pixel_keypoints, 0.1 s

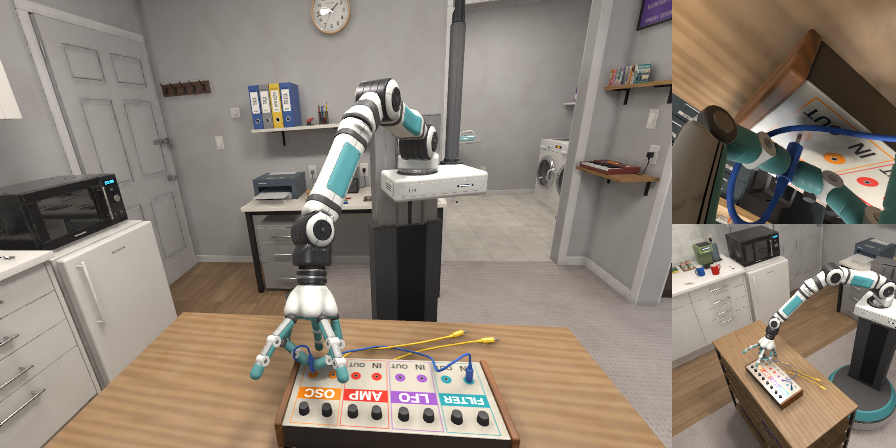R -49 264 580, -1 98 -18, 92 -6 -40, 76, tips 0 -6 128, 112 -36 129, 3 15 134, -69 95 130, -110 -36 130. Base. Camera 505, -7 -94 -33

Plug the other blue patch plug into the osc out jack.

R474613503454708499493717510t500509492i500500500m497482487r500500500l498499498 B500500500
